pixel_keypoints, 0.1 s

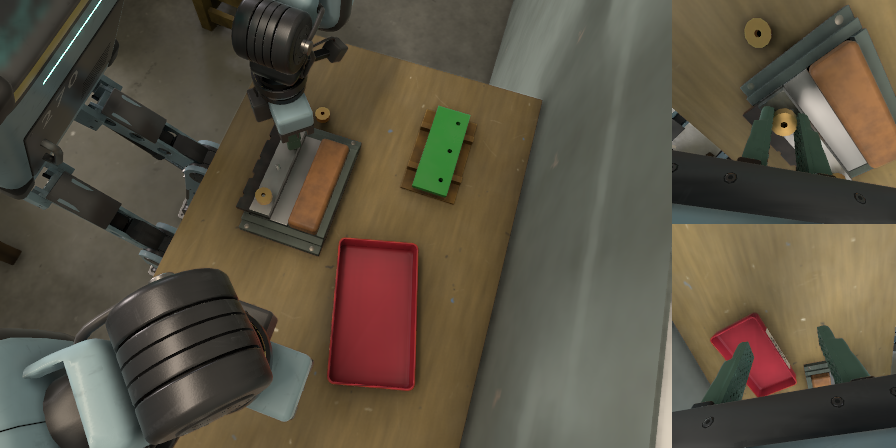R -77 141 441, 1 34 94, -94 -31 12, 66. L -71 -139 702, 0 34 94, 36 88 -32, 22. Base. Camera 663, 0 -34 -94

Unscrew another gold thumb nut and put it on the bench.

R392704501 L445292500458370506449359494 B500500500
